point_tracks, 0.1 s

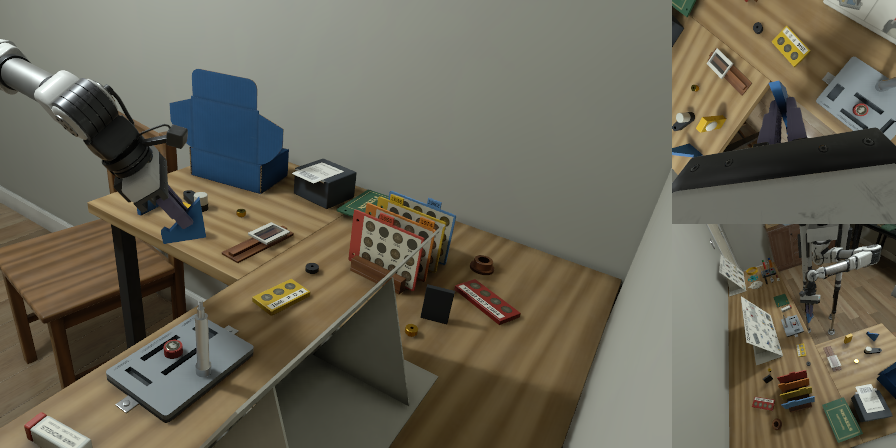R -248 -12 868, 42 65 64, 27 58 -77, 9. Base. Camera 606, 9 -88 -48
0: (134.5, 162.9, 0.791)
1: (182.3, 210.8, 0.879)
2: (183.1, 221.0, 0.857)
base: (0.000, 0.000, 0.000)

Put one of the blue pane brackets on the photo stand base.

0: (135.7, 184.4, 0.745)
1: (179.9, 235.1, 0.834)
2: (183.4, 241.8, 0.819)
